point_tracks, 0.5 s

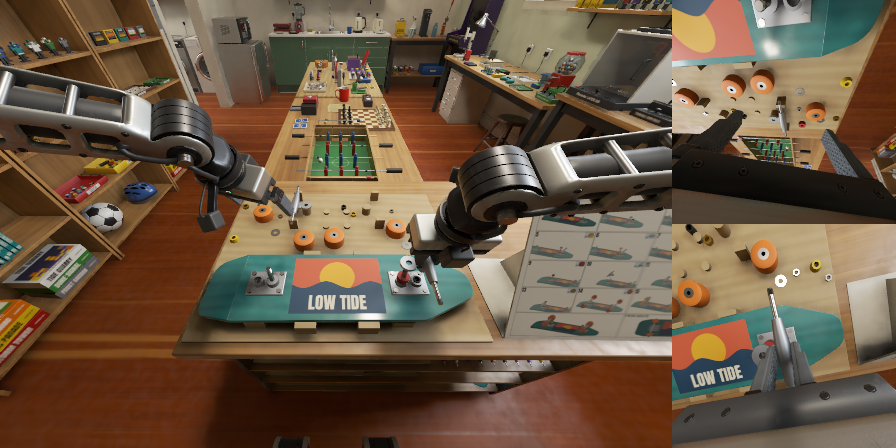R 169 63 411, 2 49 87, 100 -1 -2, 20. L -152 -42 464, 14 31 94, -95 -22 22, 110. Base. Head 0 45. Camera 469, 0 -71 -71
0: (456.3, 225.7, 0.307)
1: (415.9, 257.2, 0.412)
2: (437.8, 257.0, 0.411)
10: (227.1, 172.7, 0.351)
11: (235.0, 196.7, 0.478)
12: (290.1, 209.4, 0.450)
base: (0.000, 0.000, 0.000)
head: (-0.002, 0.786)

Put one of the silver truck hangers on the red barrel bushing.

0: (453.1, 229.6, 0.316)
1: (419.6, 260.0, 0.420)
2: (430.5, 259.8, 0.420)
10: (227.3, 172.8, 0.351)
11: (235.1, 196.8, 0.478)
12: (290.3, 209.5, 0.450)
head: (-0.004, 0.784)
